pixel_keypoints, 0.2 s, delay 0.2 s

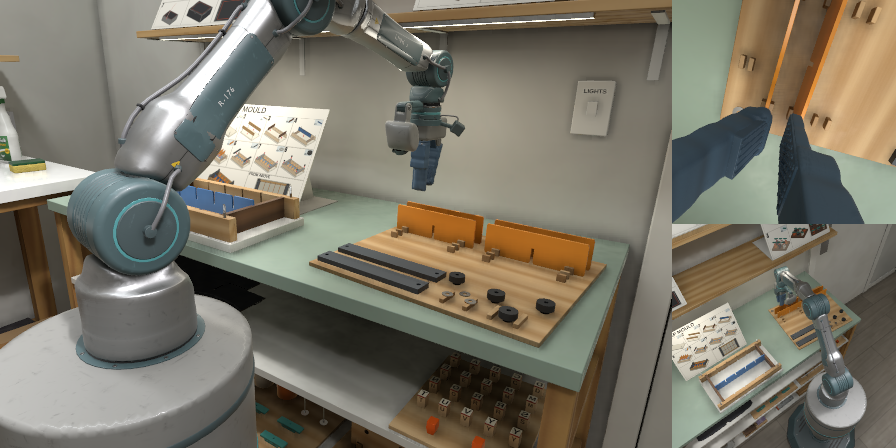R 190 -89 1072, -2 95 30, -65 22 -73, 12. Base. Camera 359, 1 -95 -30

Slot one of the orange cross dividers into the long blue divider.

R599375503598452502591457503 B500500500
